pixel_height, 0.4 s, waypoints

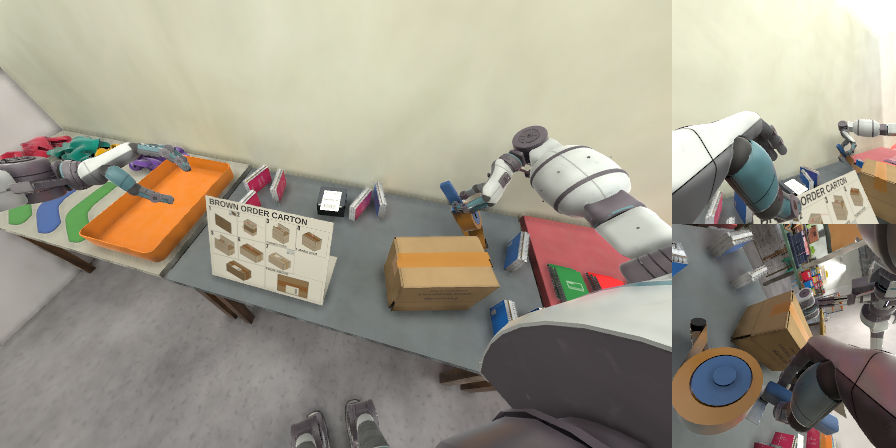R 427 574 545, -57 78 24, -38 1 -93, 16, tips 20 37 153, 31 74 154, 7 73 150. L -410 383 440, 78 63 -1, -41 50 -76, 70, tips 21 -13 154, 30 -103 154, 6 -103 155. Base. Head -14 52. Camera 770, 0 78 62, 100 0 0

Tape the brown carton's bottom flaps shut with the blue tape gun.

R445212133489498468485t499528490i499489496m500489496 L173181386500500500499t500500500i500500500 B500500500 E499500
